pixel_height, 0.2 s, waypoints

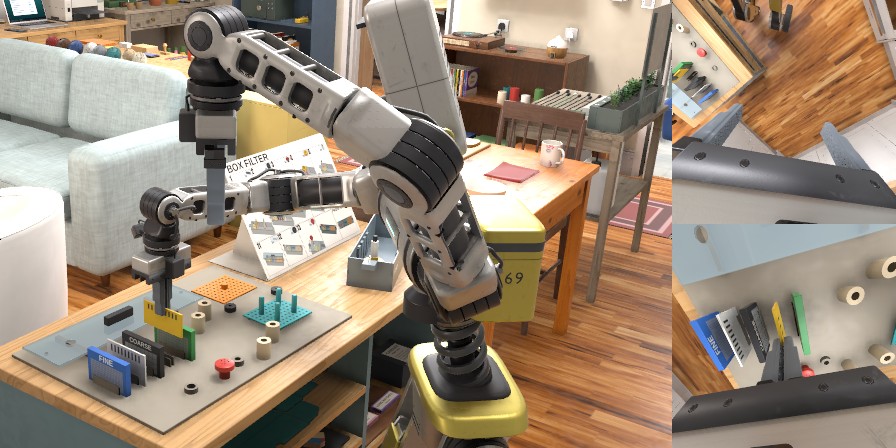R -299 757 1500, -1 100 0, 57 1 82, 3. L -135 366 1038, 0 100 0, 12 0 -99, 110. Base. Camera 878, 2 35 94, 100 -5 0

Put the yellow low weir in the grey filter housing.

R179289146500497499497 L216197512
